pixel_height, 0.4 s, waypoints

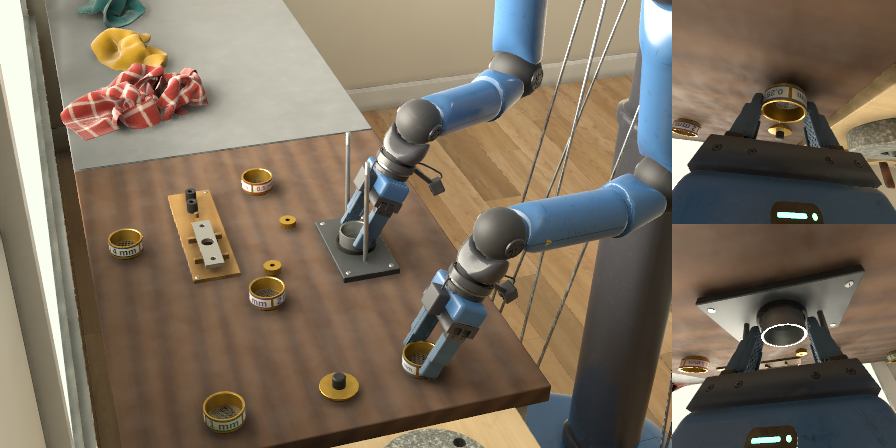R 38 988 1478, -45 88 -13, 29 0 -96, 63. L 131 1001 1166, -45 88 -13, 28 0 -96, 57. Base. Camera 1028, 0 55 83, 100 0 0

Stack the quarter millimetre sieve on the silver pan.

R358228042500500500500 L422352030500500500490 B500500500
